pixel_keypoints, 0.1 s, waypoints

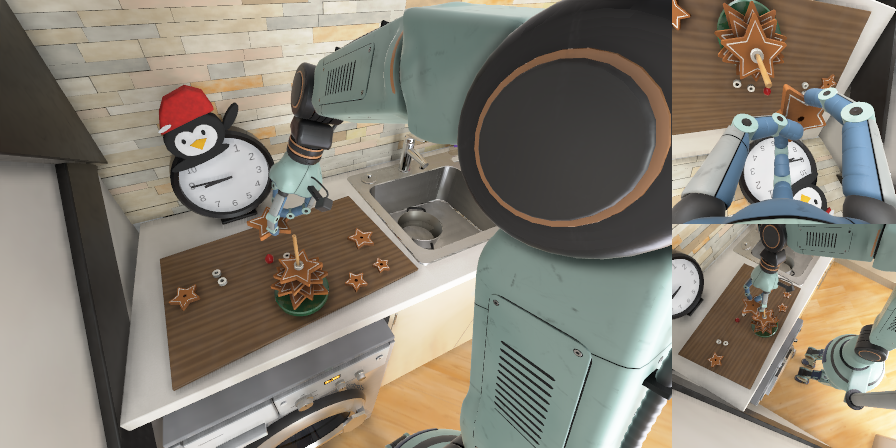R -105 -10 562, -33 71 62, -94 -19 -28, 39, tips 0 13 125, 31 15 148, -31 14 148. Base. Camera 1539, 0 -74 -68

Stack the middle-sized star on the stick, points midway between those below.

R481423507475499500453495501t500500498i489498498m511498498 B500500500
